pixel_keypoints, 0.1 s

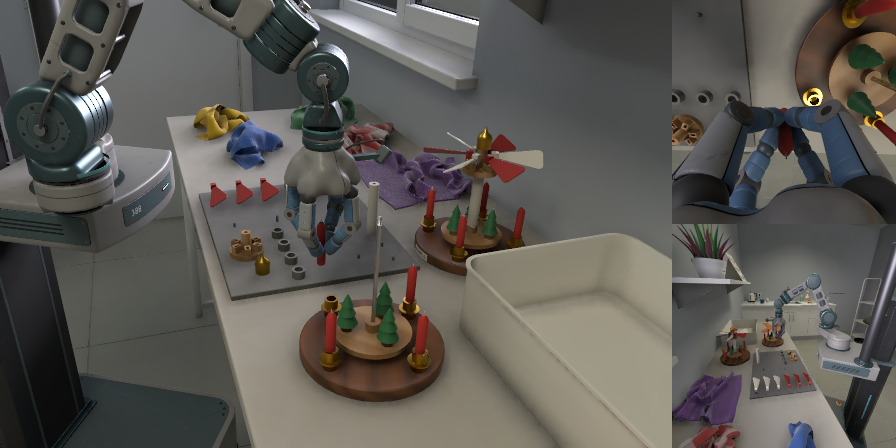R -22 28 907, -2 89 45, -42 40 -81, 9, tips 0 -13 157, 14 0 157, 0 15 158, -14 0 157. Base. Camera 563, 3 -89 -45

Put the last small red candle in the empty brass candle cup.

R495444466497549464491558471t500508496i489500494m500487494r511500494 B500500500
